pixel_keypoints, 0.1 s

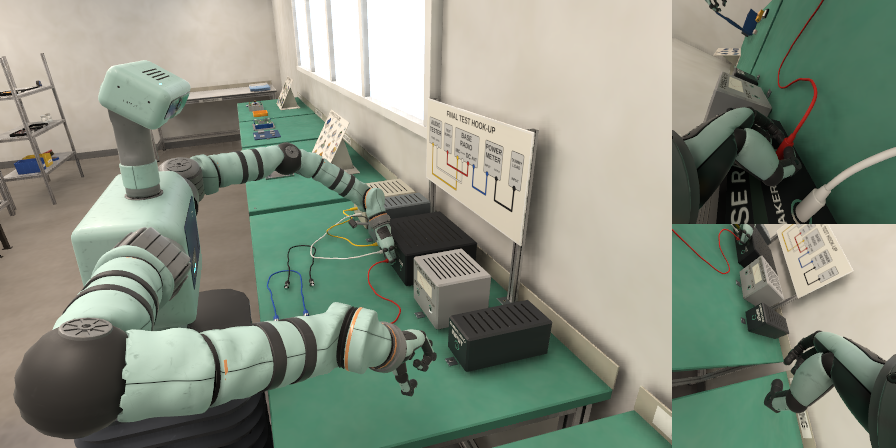R 132 238 667, 40 85 36, 58 -53 62, 15, tips 14 20 90, 14 59 91, 5 36 62. L 168 118 1319, 30 84 44, -21 -39 89, 1, tips 18 -30 89, 16 -48 91, 5 -38 53. Base. Camera 1553, -7 -91 -42

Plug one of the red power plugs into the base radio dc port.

R559639501t500500500i500501500m500500500 L543507500553555497554558503t499484491i503517488m500500500 B500500500
